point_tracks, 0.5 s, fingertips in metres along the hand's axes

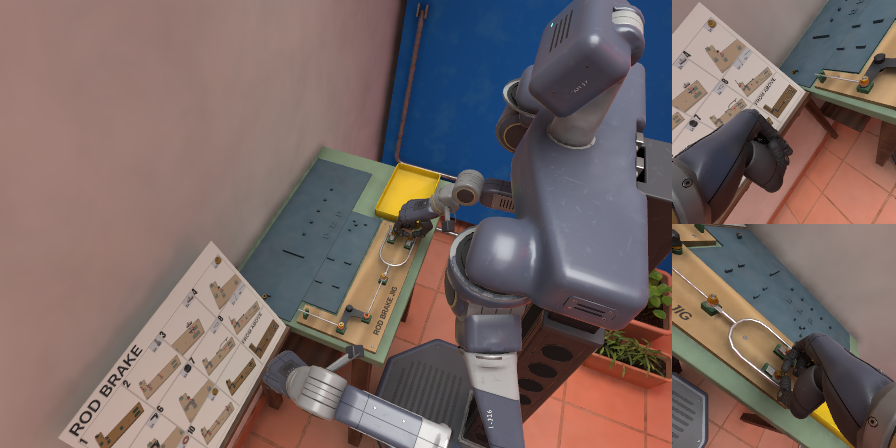R 203 35 1256, 1 65 76, -96 -21 19, 0, tips 14 36 106, 20 54 108, 7 44 72, -10 41 64, -21 41 57. L -85 332 950, 1 65 76, 66 57 -49, 0, tips 21 -44 80, 18 -47 124, 6 -44 74, -10 -40 66, -22 -39 60. Base. Camera 1005, 0 -65 -76
0: (414.4, 206.0, 1.164)
1: (412.5, 236.4, 1.254)
2: (405.3, 234.8, 1.258)
3 thumb: (0.014, 0.036, 0.106)
4 index: (0.020, 0.054, 0.108)
5 middle: (0.007, 0.044, 0.072)
6 ring: (-0.010, 0.041, 0.064)
7 little: (-0.021, 0.041, 0.057)
10: (289.3, 358.1, 0.859)
11: (297.1, 386.2, 0.945)
12: (291.2, 379.1, 0.955)
13 thumb: (0.021, -0.044, 0.080)
14 index: (0.018, -0.047, 0.124)
15 middle: (0.006, -0.044, 0.074)
16 ring: (-0.010, -0.040, 0.066)
17 little: (-0.022, -0.039, 0.060)
base: (0.000, 0.000, 0.000)

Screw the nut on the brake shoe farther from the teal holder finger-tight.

0: (414.4, 206.8, 1.164)
1: (413.3, 237.3, 1.253)
2: (404.5, 235.3, 1.257)
3 thumb: (0.018, 0.033, 0.106)
4 index: (0.018, 0.061, 0.108)
5 middle: (0.006, 0.044, 0.072)
10: (289.2, 358.5, 0.859)
11: (297.1, 386.5, 0.945)
12: (291.2, 379.4, 0.955)
14 index: (0.018, -0.048, 0.125)
